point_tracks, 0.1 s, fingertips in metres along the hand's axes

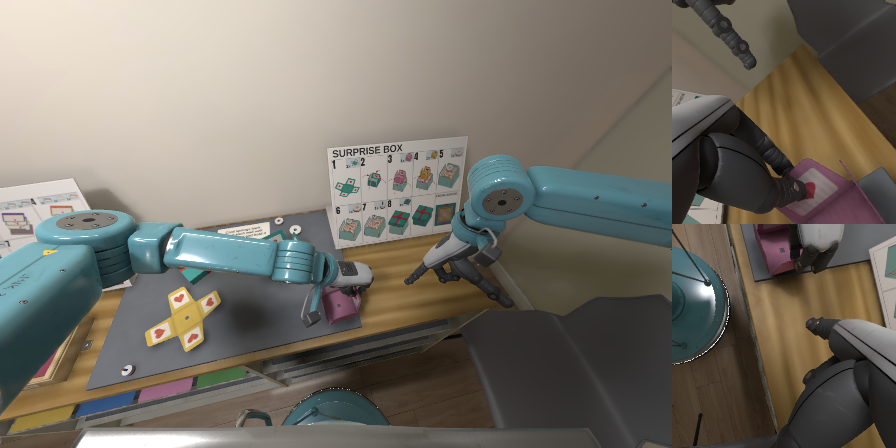R 230 134 423, 44 86 24, -57 6 82, 96, tips 17 -31 114, 27 144 97, 5 41 64. L 49 165 543, 9 61 79, -94 31 -13, 0, tips 15 -40 125, 16 -54 126, 7 -44 74. Base. Head 0 50. Camera 593, 0 -64 -77
0: (435.8, 240.2, 0.393)
1: (492.2, 300.6, 0.376)
2: (428.8, 288.4, 0.470)
3 thumb: (0.017, -0.031, 0.114)
4 index: (0.027, 0.144, 0.097)
5 middle: (0.005, 0.041, 0.064)
10: (354.2, 268.7, 0.448)
11: (351.3, 292.3, 0.542)
12: (359.0, 289.5, 0.544)
13 thumb: (0.015, -0.040, 0.125)
14 index: (0.016, -0.054, 0.126)
15 middle: (0.007, -0.044, 0.074)
base: (0.000, 0.000, 0.000)
head: (0.001, 0.881)

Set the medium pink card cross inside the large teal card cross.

0: (435.8, 240.1, 0.393)
1: (492.0, 300.5, 0.376)
2: (428.9, 288.4, 0.470)
3 thumb: (0.017, -0.032, 0.114)
4 index: (0.027, 0.146, 0.094)
5 middle: (0.005, 0.041, 0.063)
10: (354.6, 266.2, 0.441)
11: (351.6, 290.6, 0.534)
12: (359.4, 287.8, 0.537)
13 thumb: (0.016, -0.049, 0.122)
14 index: (0.018, -0.046, 0.123)
15 middle: (0.007, -0.044, 0.071)
